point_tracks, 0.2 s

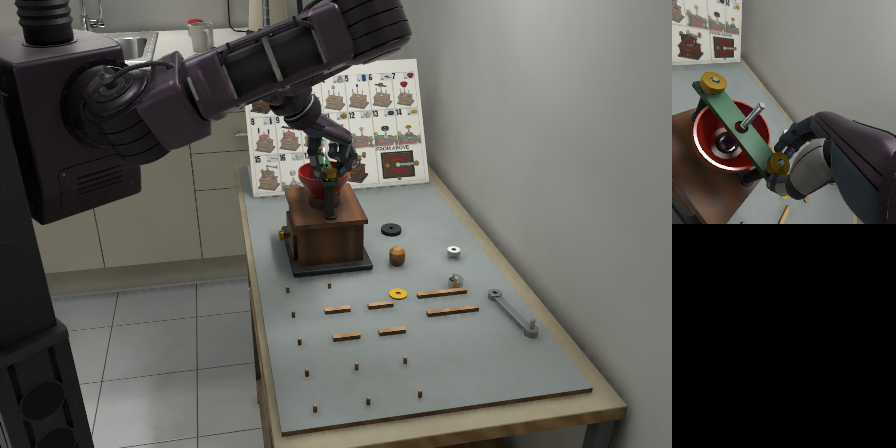R -11 -94 1155, 0 89 46, 91 -19 37, 26, tips 10 20 105, 21 57 105, 5 58 105, -8 36 47, -18 35 42. Base. Camera 656, 0 -89 -46
0: (328.4, 103.2, 1.099)
1: (317.0, 171.8, 1.146)
2: (340.8, 167.5, 1.163)
3: (0.010, 0.020, 0.105)
4: (0.021, 0.057, 0.105)
5: (0.005, 0.058, 0.105)
6: (-0.008, 0.036, 0.047)
7: (-0.018, 0.035, 0.042)
base: (0.000, 0.000, 0.000)

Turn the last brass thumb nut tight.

0: (328.4, 103.3, 1.099)
1: (314.6, 172.2, 1.145)
2: (342.9, 167.2, 1.165)
3: (0.012, 0.015, 0.105)
4: (0.021, 0.061, 0.105)
5: (0.005, 0.061, 0.105)
6: (-0.008, 0.034, 0.052)
7: (-0.018, 0.033, 0.047)
